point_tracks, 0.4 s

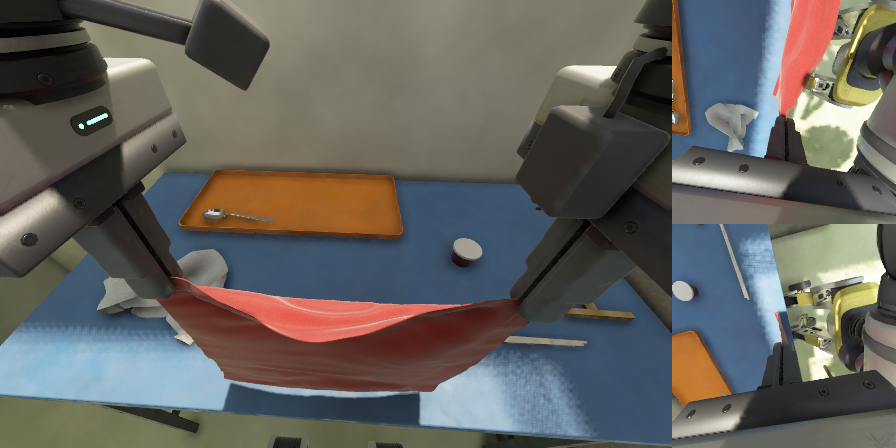R 132 48 164, 0 75 66, -6 66 -75, 2. L -125 36 176, 0 75 66, -6 66 -75, 2. Base. Camera 466, 0 -70 -71
0: (726.5, 96.8, 0.085)
1: (529.8, 282.6, 0.173)
2: (547.9, 311.8, 0.156)
10: (9.4, 81.9, 0.097)
11: (145.4, 288.4, 0.168)
12: (164.0, 262.8, 0.184)
base: (0.000, 0.000, 0.000)

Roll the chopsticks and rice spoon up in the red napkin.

0: (691.1, 80.6, 0.095)
1: (521.9, 265.6, 0.181)
2: (537.0, 289.5, 0.166)
10: (38.0, 69.4, 0.105)
11: (156.7, 270.0, 0.177)
12: (172.2, 248.9, 0.192)
